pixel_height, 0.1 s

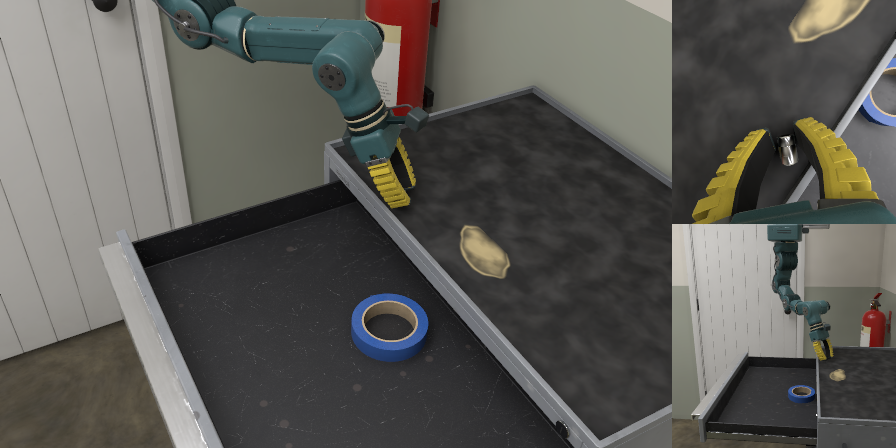R 109 692 912, 42 90 -11, -26 1 -96, 25. Base. Camera 812, 0 64 77, 100 0 0

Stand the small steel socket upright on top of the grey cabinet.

R403195117500500500499
